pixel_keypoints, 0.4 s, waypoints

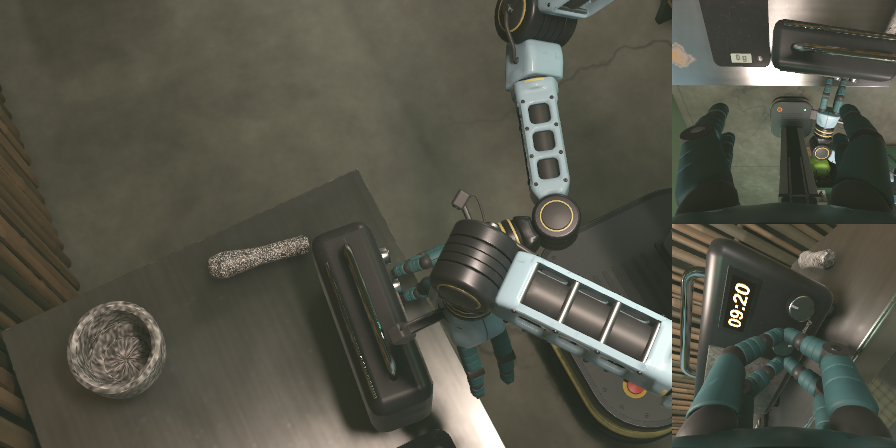R 98 80 1446, -93 37 6, 5 -4 100, 0, tips 19 -6 130, 19 6 130, -19 5 130, -19 -6 130. L 146 120 1179, 8 37 93, -42 -83 36, 112, tips 19 66 131, 19 -66 131, -19 -66 131, -19 66 131. Camera 2284, -7 -37 -93

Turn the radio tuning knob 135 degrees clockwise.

R665517502588577498581551506t500488501i500512500m500512500r500488500 L632608500601582500655732500
